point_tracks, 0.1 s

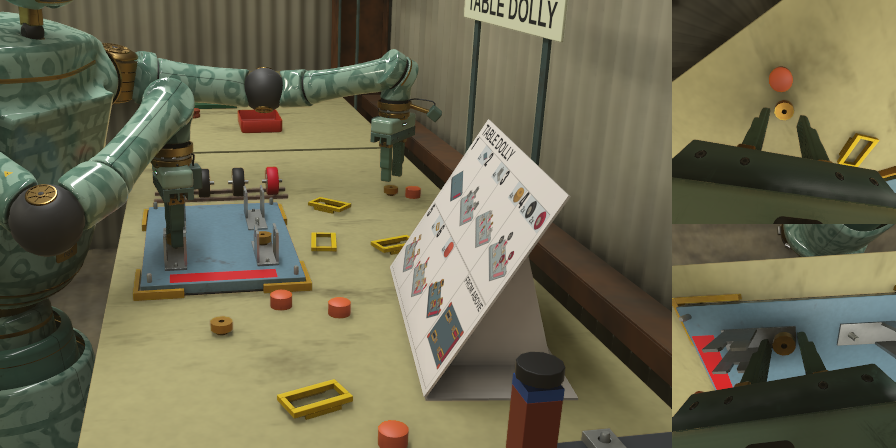R -261 17 1300, -1 94 33, -35 -31 88, 38. L 116 -107 1675, -2 94 33, -52 27 -81, 39. Base. Camera 495, 2 -94 -33
0: (170.4, 162.0, 1.261)
1: (177.5, 239.5, 1.275)
2: (171.3, 228.0, 1.326)
10: (393.1, 115.2, 1.635)
11: (384.0, 175.0, 1.651)
12: (397.2, 168.8, 1.698)
base: (0.000, 0.000, 0.000)

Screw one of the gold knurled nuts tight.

0: (170.9, 163.2, 1.261)
1: (177.9, 240.7, 1.275)
2: (171.7, 229.0, 1.326)
10: (393.3, 115.2, 1.635)
11: (384.1, 175.1, 1.651)
12: (397.3, 168.8, 1.698)
